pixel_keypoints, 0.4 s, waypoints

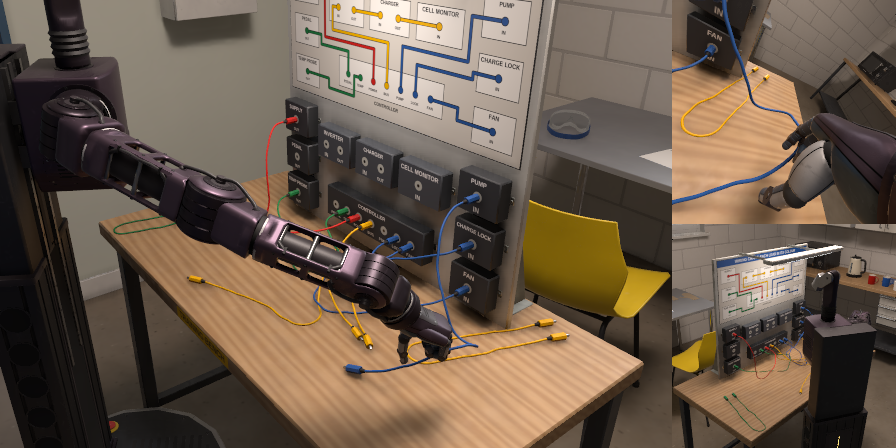R 143 213 1044, -2 83 56, 99 -7 15, 35, tips 13 7 104, 13 72 106, 5 36 62, -8 33 55, -18 32 50. Base. Camera 1568, 0 -89 -45

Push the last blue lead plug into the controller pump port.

R591563478561650485595638494i500501500m500500500r500500500l500500500 B500500500
